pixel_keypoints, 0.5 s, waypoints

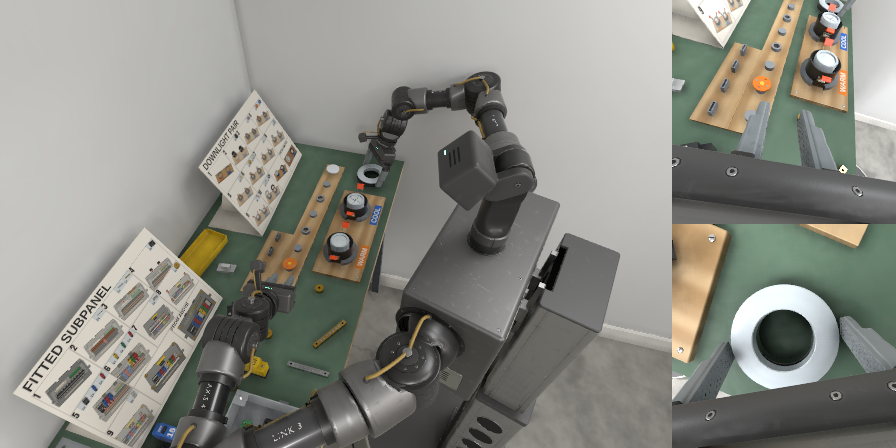R 131 -183 1506, -28 71 65, -32 -70 64, 110. L -132 138 1037, 18 -25 95, 98 14 -15, 30. Base. Camera 1024, -2 -66 -75

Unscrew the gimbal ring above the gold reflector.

R547369482544429484528396483 L429613500 B500500500
